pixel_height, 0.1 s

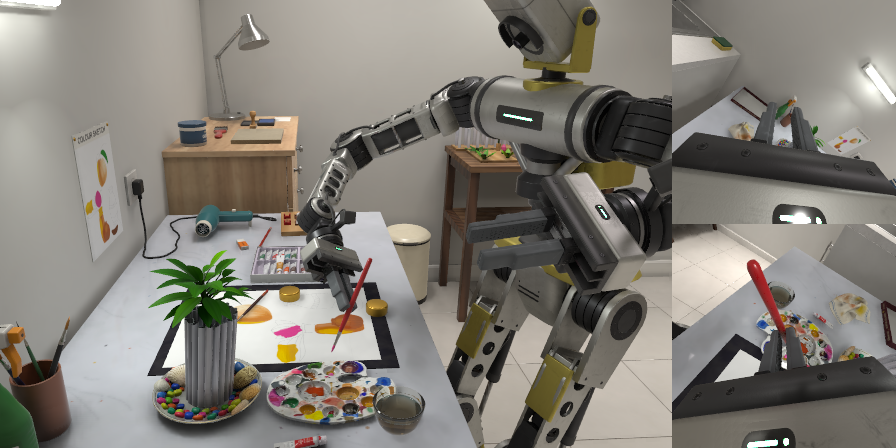R 19 449 839, 28 51 -81, -70 -47 -54, 8. L 140 186 462, -99 10 -13, -16 -47 87, 22. Base. Camera 572, 0 34 94, 100 0 0

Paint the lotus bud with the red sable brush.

R346303122500500500492 L485244386 B500500500
